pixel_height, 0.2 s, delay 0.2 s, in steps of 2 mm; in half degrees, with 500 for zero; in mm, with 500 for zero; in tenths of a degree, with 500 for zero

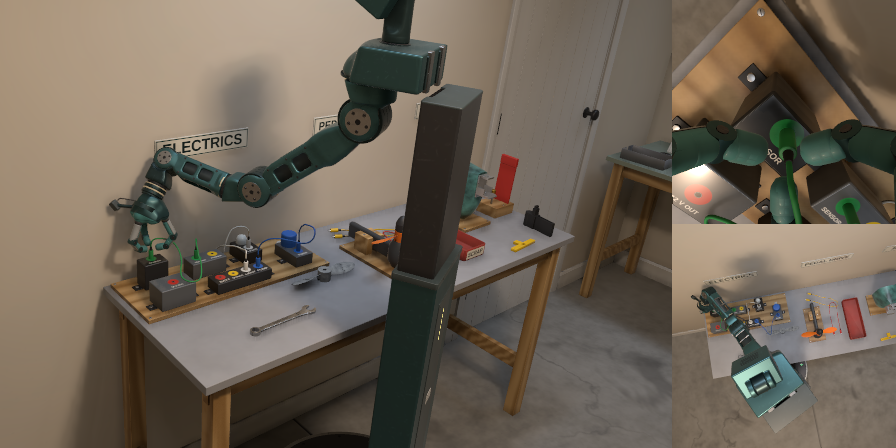R -424 857 1654, -2 100 1, 50 0 87, 26, tips 0 -20 137, 18 10 137, -19 11 137. Base. Camera 1773, 4 41 91, 100 -9 0

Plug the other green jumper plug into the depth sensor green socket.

R151231485500499507501t500500500i500500500m500501500 B500500500
